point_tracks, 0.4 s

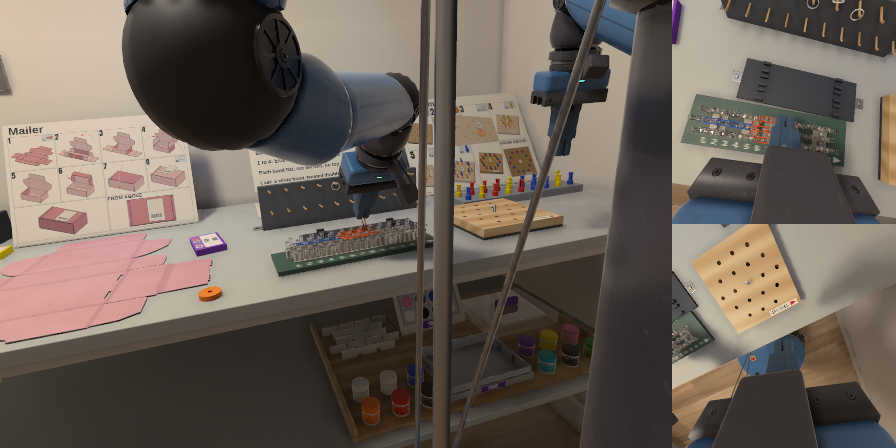R 380 -131 640, 8 91 41, 100 -7 -4, 2. L 46 -27 676, -12 60 79, 95 -15 27, 1. Base. Camera 250, -8 -96 -28
0: (570.6, 70.6, 0.590)
1: (551.8, 146.8, 0.640)
2: (564.7, 145.8, 0.639)
10: (374.4, 158.9, 0.581)
11: (366.1, 207.3, 0.679)
12: (355.2, 208.9, 0.673)
base: (0.000, 0.000, 0.000)

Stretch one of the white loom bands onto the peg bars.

0: (571.1, 70.0, 0.589)
1: (550.8, 146.6, 0.639)
2: (566.3, 145.3, 0.638)
10: (374.8, 159.6, 0.581)
11: (367.5, 207.6, 0.679)
12: (354.5, 209.6, 0.673)
base: (-0.001, 0.000, 0.000)
